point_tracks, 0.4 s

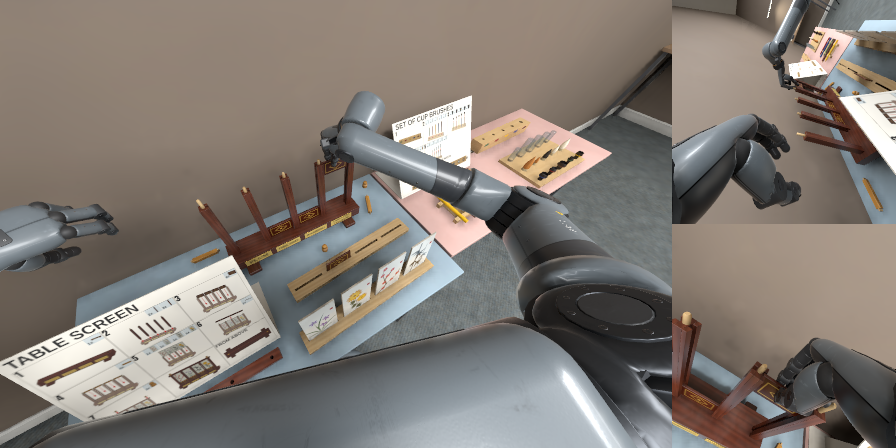R -12 -189 667, -3 54 84, -46 -75 47, 0, tips 16 39 124, 24 54 125, 6 55 124, -14 43 56. L -417 25 377, -22 4 98, -72 67 -19, 44, tips 16 -16 123, 26 -77 125, 6 -77 125, -13 -41 67. Base. Head -12 55. Camera 722, 0 -57 -82
0: (331.8, 122.3, 0.566)
1: (332.6, 161.5, 0.662)
2: (329.6, 157.3, 0.672)
3: (0.016, 0.039, 0.124)
4: (0.024, 0.054, 0.125)
5: (0.006, 0.055, 0.124)
6: (-0.014, 0.043, 0.056)
10: (-2.4, 240.6, 0.260)
11: (69.0, 251.3, 0.371)
12: (104.5, 225.2, 0.383)
13: (0.016, -0.016, 0.123)
14: (0.026, -0.077, 0.125)
15: (0.006, -0.077, 0.125)
16: (-0.013, -0.041, 0.067)
base: (0.000, 0.000, 0.000)
head: (-0.208, 0.960)

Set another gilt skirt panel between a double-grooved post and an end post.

0: (332.2, 151.9, 0.639)
1: (332.6, 183.4, 0.735)
2: (329.8, 179.3, 0.745)
3: (0.023, 0.072, 0.108)
4: (0.022, 0.032, 0.115)
5: (0.006, 0.041, 0.116)
10: (-2.4, 240.6, 0.260)
11: (68.9, 251.4, 0.371)
12: (104.5, 225.1, 0.383)
13: (0.016, -0.017, 0.123)
14: (0.027, -0.077, 0.125)
16: (-0.013, -0.040, 0.067)
